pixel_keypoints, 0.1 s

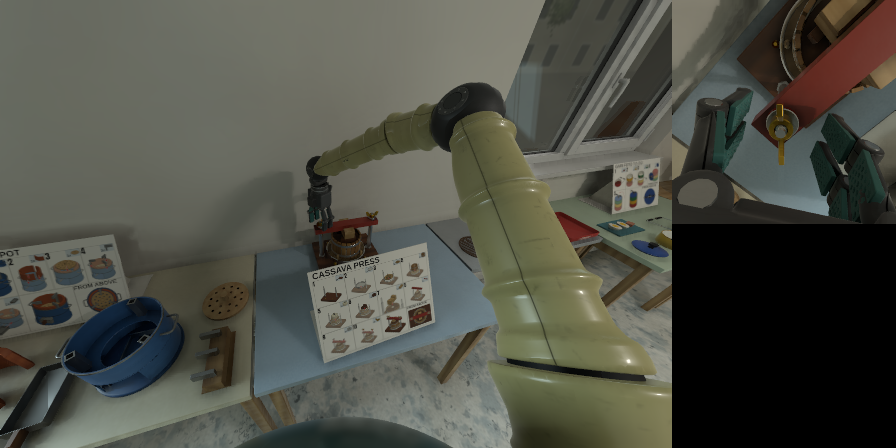R -63 -10 924, -1 79 61, 71 43 -56, 68. Base. Camera 778, 0 -80 -60

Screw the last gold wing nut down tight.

R483455496477486496491500496 B500500500
